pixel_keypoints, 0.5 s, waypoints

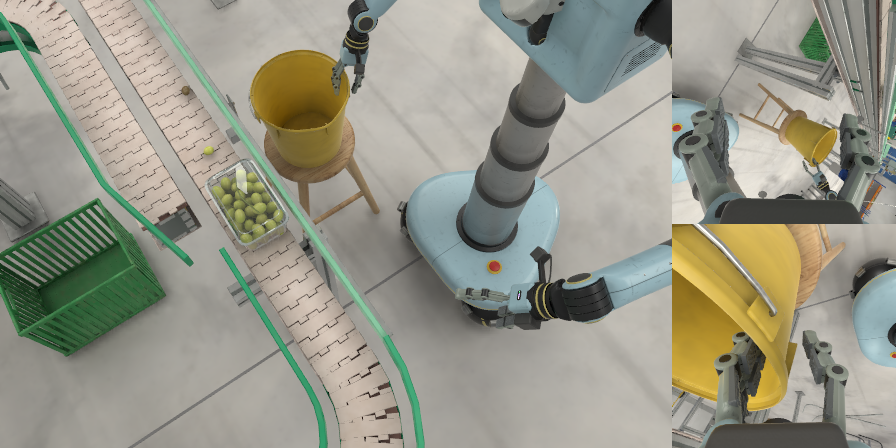R 26 -384 1702, -18 65 74, 97 0 24, 40. L 279 162 1177, -60 17 78, -76 -43 -49, 104. Camera 2064, -6 -41 -91

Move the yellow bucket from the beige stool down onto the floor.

R515255511497307511516309510 L692616500619604500659638500
